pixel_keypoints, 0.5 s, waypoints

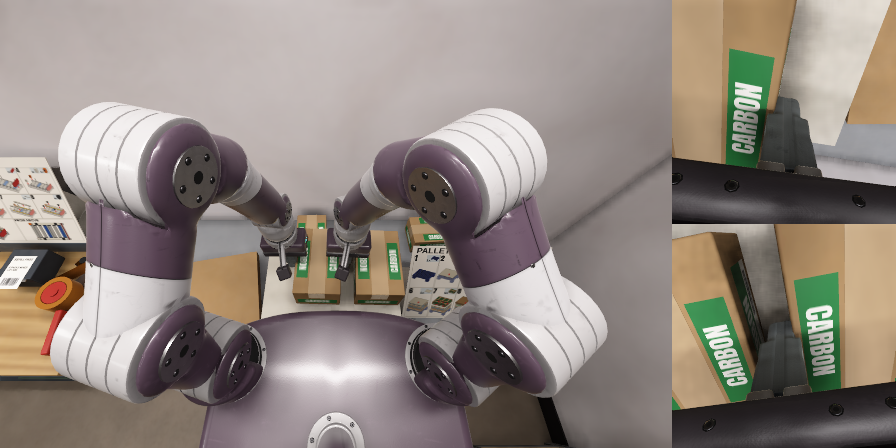R 21 94 687, -6 53 84, -100 -4 -4, 0. L -108 92 690, 5 53 85, -100 1 6, 0. Base. Head 0 58. Camera 1005, 0 -53 -85

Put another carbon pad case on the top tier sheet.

R511520512510554511502554510 L448521510455556508462555508 B500500500 E499500
